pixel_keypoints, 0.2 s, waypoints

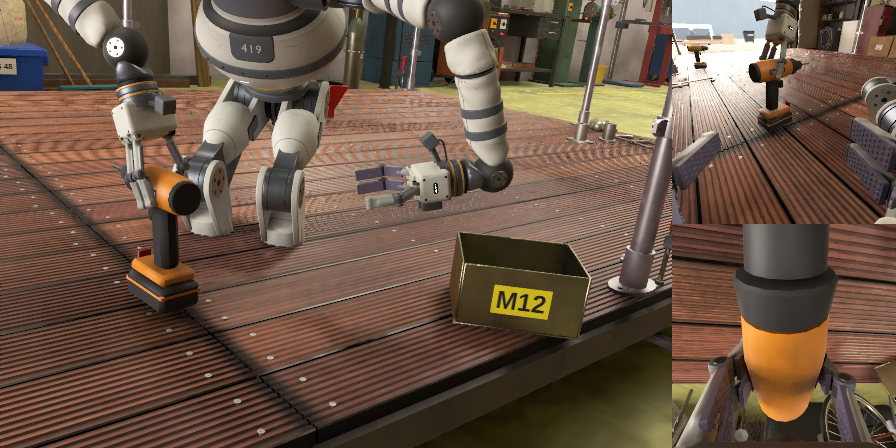R -271 -50 1038, 25 97 8, 71 -24 67, 58. L 42 -54 1109, -99 15 -5, -9 -32 94, 120. Camera 502, 9 -95 -31

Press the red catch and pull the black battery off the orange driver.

R330302499327419500366409489 L592436500518436500529469500
